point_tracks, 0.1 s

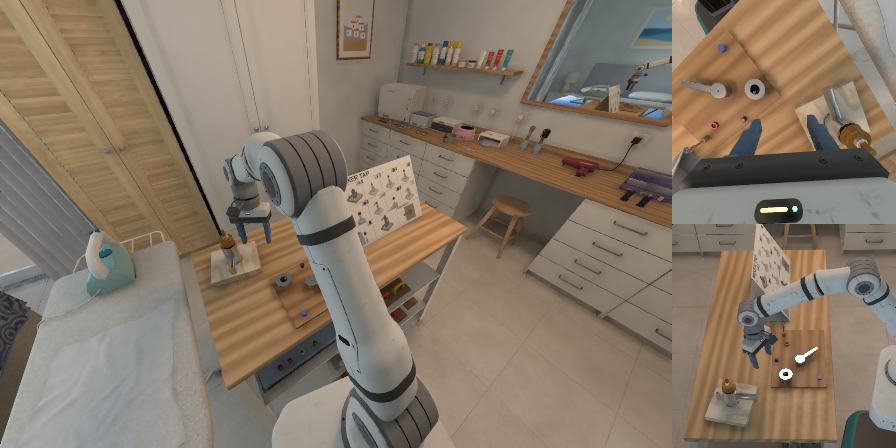R -254 49 715, 1 85 52, -100 2 -2, 65. Base. Camera 683, 0 -77 -64
0: (247.6, 204.7, 0.652)
1: (268.9, 238.1, 0.715)
2: (242.1, 238.6, 0.714)
base: (0.000, 0.000, 0.000)

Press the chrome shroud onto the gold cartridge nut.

0: (259.8, 208.2, 0.650)
1: (275.6, 245.6, 0.697)
2: (252.6, 239.3, 0.720)
